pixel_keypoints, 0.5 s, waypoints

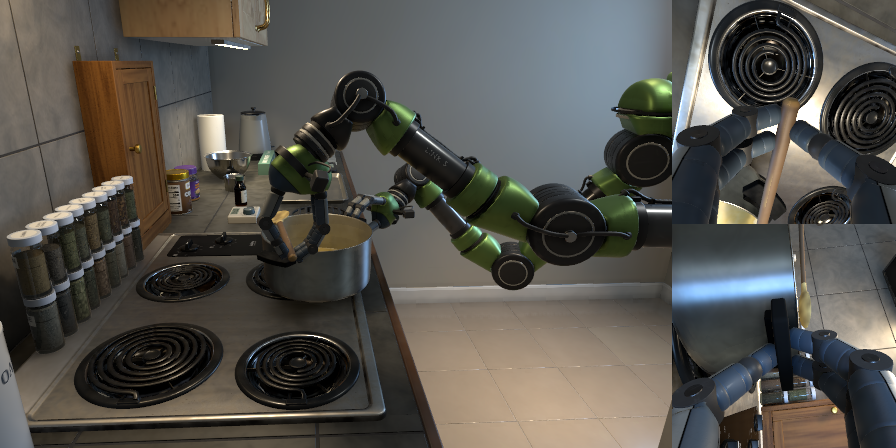R 40 -12 1060, -68 19 -71, 3 -95 -29, 4, tips 0 -11 145, 12 10 146, -12 10 146. L -65 38 692, -13 97 19, -94 -6 -34, 6, tips 0 12 144, 12 -9 146, -12 -12 145. Camera 441, 0 -94 -33

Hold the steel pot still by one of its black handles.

R548477501516495500517485502t500525486i500479490m500479490 L499412682491515636502516630t500478489i500522488m500521490
